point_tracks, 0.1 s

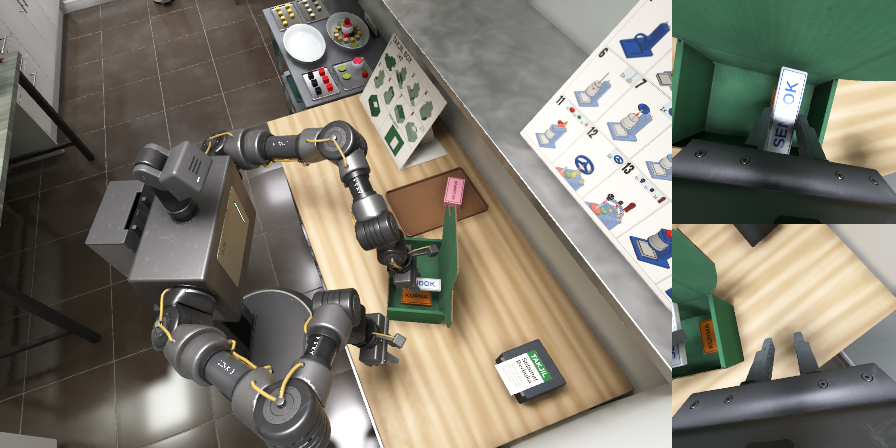R 142 315 1009, 55 50 66, -14 84 -52, 29. L 224 162 1140, 44 52 73, -12 84 -52, 34. Base. Camera 1183, -9 -53 -84
0: (368.4, 335.0, 0.930)
1: (393.2, 340.9, 1.022)
2: (391.9, 360.6, 0.997)
10: (401.4, 261.9, 1.051)
11: (415.0, 290.2, 1.125)
12: (415.4, 272.4, 1.154)
base: (0.000, 0.000, 0.000)

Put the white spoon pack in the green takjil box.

10: (401.1, 267.8, 1.083)
11: (414.2, 294.6, 1.158)
12: (414.7, 278.1, 1.184)
